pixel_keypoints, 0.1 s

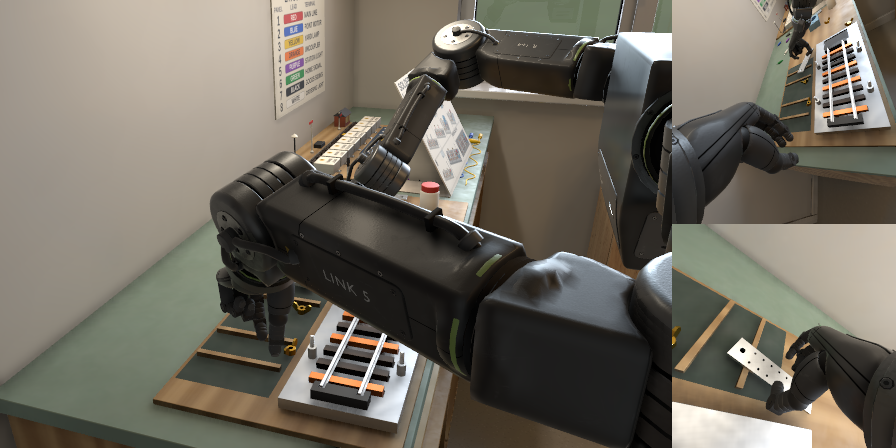R -22 66 1025, -3 94 35, -85 -21 49, 22, tips 13 15 91, 14 63 92, 6 36 62, -8 34 55, -18 33 50. L -64 112 586, 0 92 40, 31 38 -87, 16, tips 13 -25 105, 20 -53 105, 5 -53 105, -9 -34 55, -18 -33 50. Base. Camera 514, 0 -91 -41

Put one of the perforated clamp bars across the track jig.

R489459500496559501478551499t500500500i499500500m500500500r500500500l500500500 L430503501t500500500i500500500m500500500r500500499l500500500 B500500500
